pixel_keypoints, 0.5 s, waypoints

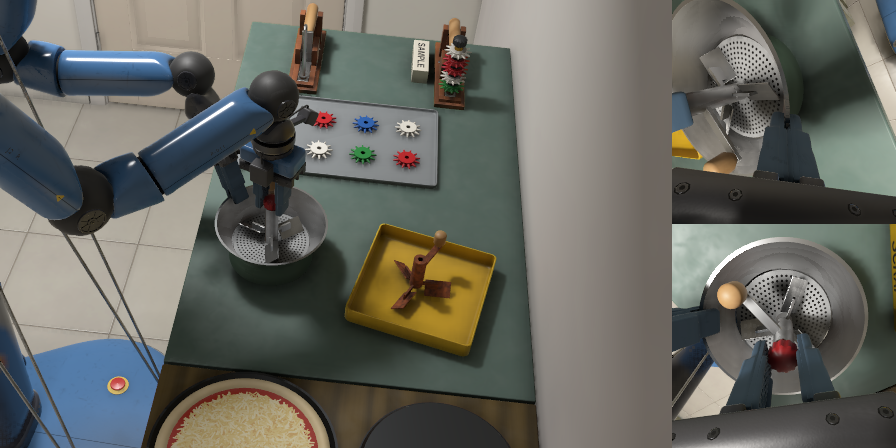R -106 -36 1522, -6 69 73, 89 37 -27, 27. L -172 -52 1602, 30 87 39, -63 -13 77, 3. Base. Camera 1217, 6 -68 -73

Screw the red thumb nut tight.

R436385500427456502445475498 L379362499399454499404455502 B500500500
